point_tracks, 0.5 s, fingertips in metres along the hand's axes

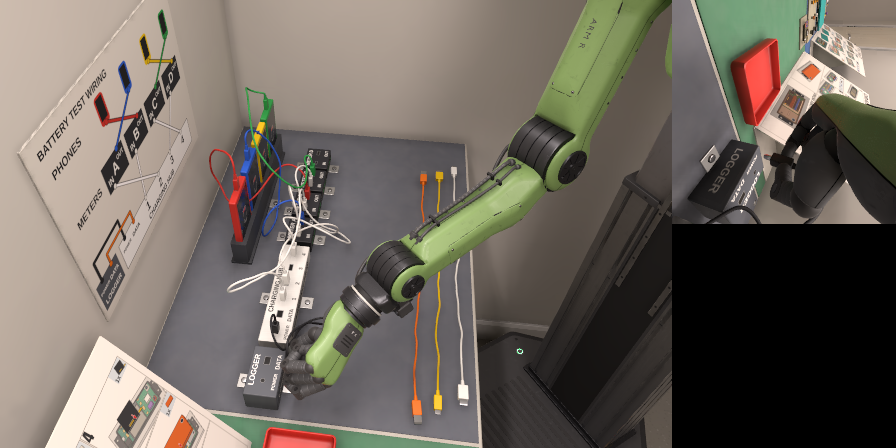R -76 213 815, -81 31 50, -12 74 -66, 1, tips 17 34 107, 18 56 109, 6 45 63, -10 43 55. Base. Camera 824, 0 -69 -73
0: (350.6, 352.0, 0.755)
1: (284.6, 361.5, 0.822)
2: (282.0, 374.6, 0.808)
3 thumb: (0.017, 0.034, 0.107)
4 index: (0.018, 0.056, 0.109)
5 middle: (0.006, 0.045, 0.063)
6 ring: (-0.010, 0.043, 0.055)
base: (0.000, 0.000, 0.000)

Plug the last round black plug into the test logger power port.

0: (335.3, 358.7, 0.766)
1: (270.8, 366.8, 0.832)
2: (268.3, 379.4, 0.819)
3 thumb: (0.019, 0.043, 0.102)
4 index: (0.021, 0.047, 0.103)
6 ring: (-0.010, 0.042, 0.056)
base: (0.000, 0.000, -0.001)
